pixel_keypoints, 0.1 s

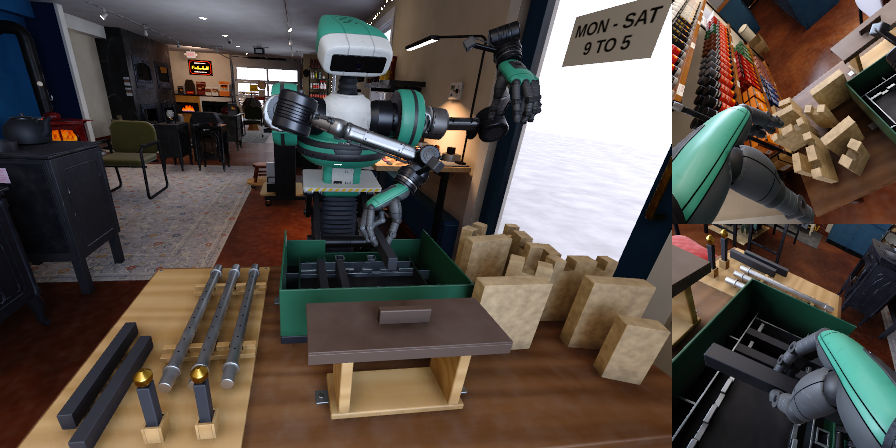R 106 39 718, -2 100 9, -99 -1 -12, 14, tips 15 33 124, 23 62 125, 7 62 125, -10 42 56, -22 42 51. L 430 -274 786, -4 92 38, -12 -38 92, 96, tips 15 12 123, 21 -106 124, 4 -106 125, -13 -107 122, -28 -104 102. Base. Camera 455, 4 -92 -38

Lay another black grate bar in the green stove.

R551471522554546520546546522t503524490i498488496m499487494r500500500l500500500 L678260500 B500500500
